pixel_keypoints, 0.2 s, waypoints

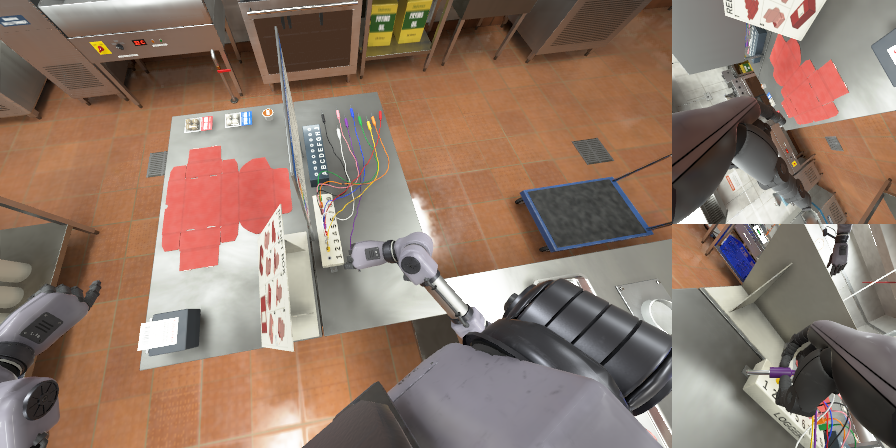R 57 118 736, -33 12 94, -93 15 -34, 1, tips 13 34 108, 22 56 109, 5 45 63, -12 43 56, -28 40 51. L -573 160 464, -77 -19 60, -59 57 -57, 71, tips 15 12 123, 26 -104 124, 5 -44 74, -11 -40 66, -27 -37 59. Base. Head -34 69. Camera 843, 0 -36 -93

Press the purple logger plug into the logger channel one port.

R529560503510547495507549498t503511495i499490494m500500501r500500500l500500500 L226654500192642496253588504t500500500i500500500m500500500r500501500l500500500 B500500500
